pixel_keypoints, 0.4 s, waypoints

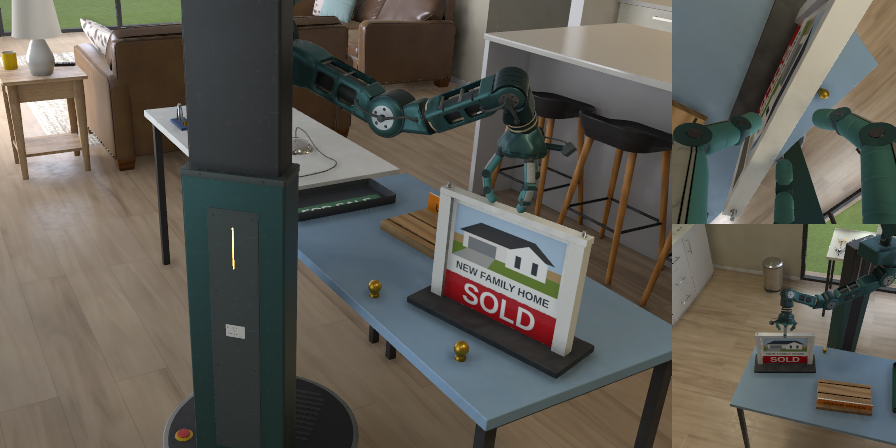R 367 -52 1543, -8 94 33, -75 16 -64, 59, tips 0 -33 152, 35 20 153, -35 20 153. Base. Camera 890, 3 -91 -41

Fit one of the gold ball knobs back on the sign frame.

R683356570684442533668430539t500506499i489494498m511494498 B500500500
